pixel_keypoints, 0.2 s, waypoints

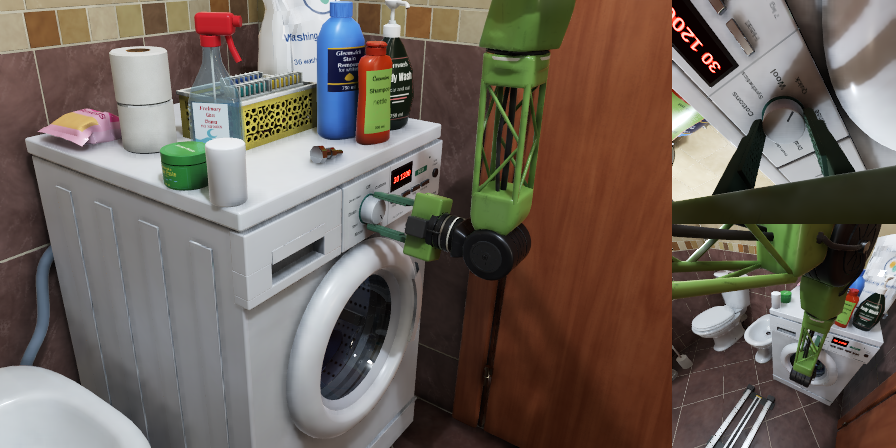R 71 -25 1100, -80 -26 54, -20 96 17, 49. Camera 1188, 1 -91 -42

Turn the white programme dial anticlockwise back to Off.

R594504499537457492536501506
